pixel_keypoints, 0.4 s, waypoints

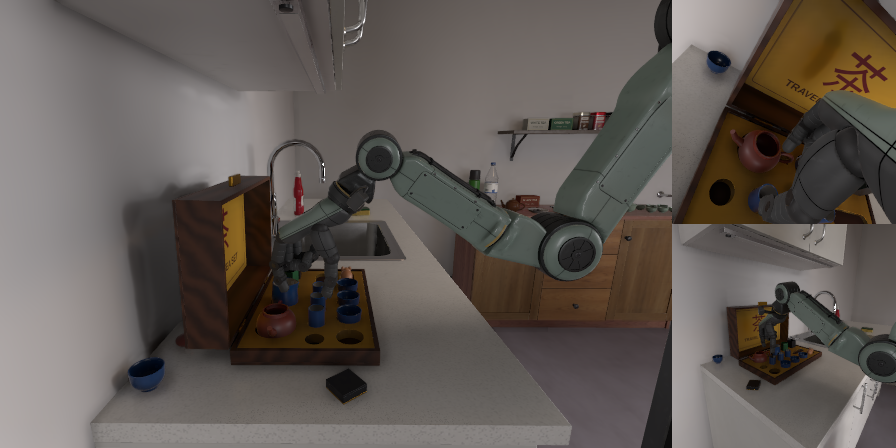R -56 110 620, 0 97 24, -96 -6 27, 40, tips 19 15 149, 19 97 150, 7 52 89, -13 48 79. Base. Camera 354, 0 -97 -23

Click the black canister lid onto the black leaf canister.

R486516371504623399471628353t500500500i500500500m500500500r500500500
